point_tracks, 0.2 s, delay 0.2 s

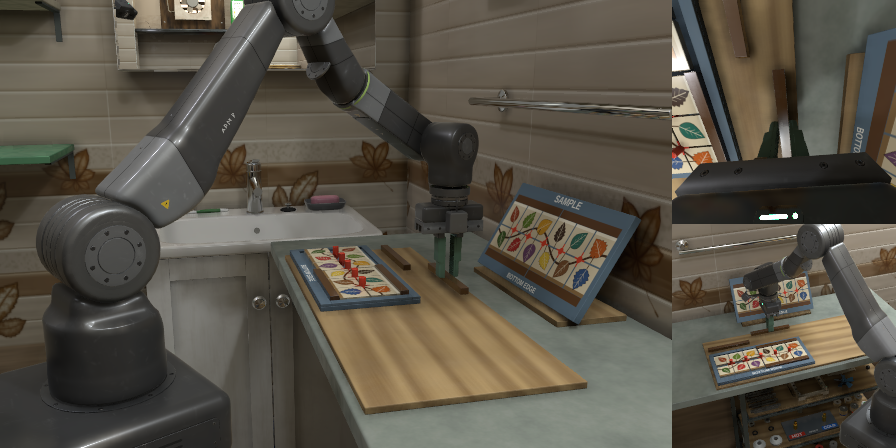R 199 82 1133, 1 98 22, 98 -5 21, 14. Base. Camera 1215, -1 -98 -22
0: (448.2, 202.9, 1.107)
1: (437.0, 269.3, 1.129)
2: (455.1, 268.0, 1.136)
base: (0.000, 0.000, 0.000)

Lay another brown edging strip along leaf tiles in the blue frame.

0: (437.0, 181.0, 1.117)
1: (427.2, 247.2, 1.140)
2: (443.1, 246.2, 1.146)
